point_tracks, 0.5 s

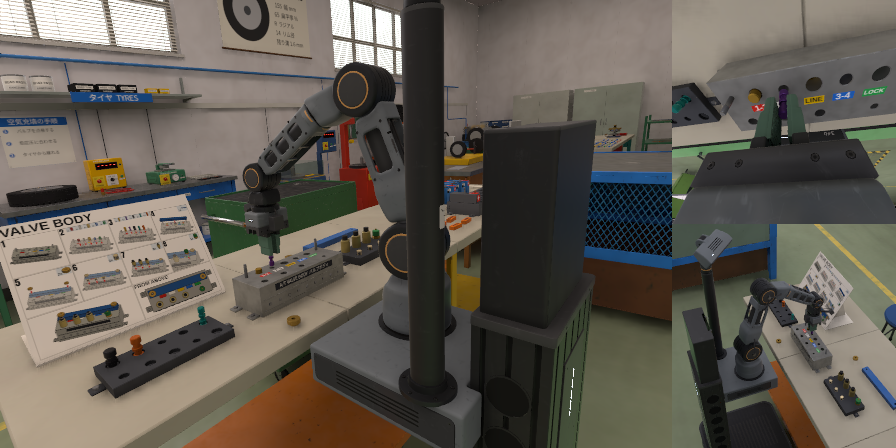R -169 65 969, 6 97 25, 66 -22 71, 12. Base. Camera 1262, -7 -97 -24
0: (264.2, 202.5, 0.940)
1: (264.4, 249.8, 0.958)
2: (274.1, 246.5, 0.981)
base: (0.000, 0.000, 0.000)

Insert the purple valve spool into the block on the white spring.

0: (265.7, 215.8, 0.948)
1: (267.7, 261.8, 0.971)
2: (273.7, 259.5, 0.985)
